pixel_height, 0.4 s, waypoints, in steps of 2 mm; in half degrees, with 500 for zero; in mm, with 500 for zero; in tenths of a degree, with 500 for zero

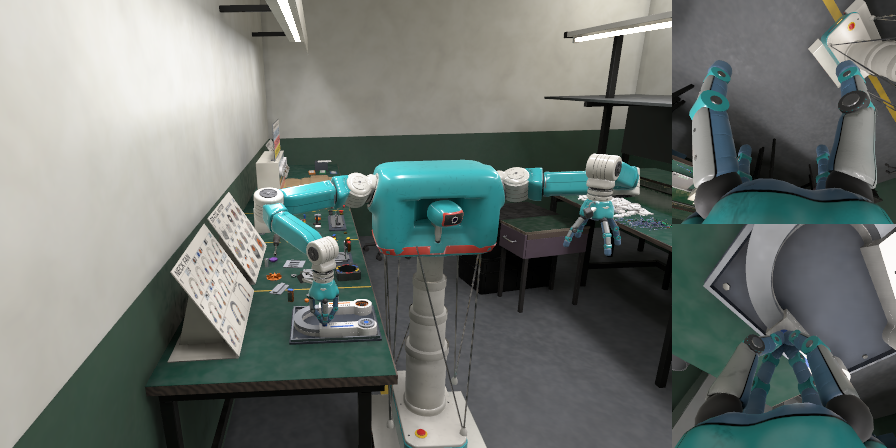R -48 657 1188, 0 100 1, 99 0 12, 0, tips 0 -7 124, 7 0 125, 0 7 124, -7 0 124. L 711 445 1209, 0 100 0, -100 0 -3, 126, tips 0 73 123, 73 0 123, 0 -73 123, -73 0 123. Base. Camera 1516, -1 30 96, 100 2 0

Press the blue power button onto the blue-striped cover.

R323319427500500500499t500505497i492500496m500492496r508500496 L591241536t500500500 B500500500
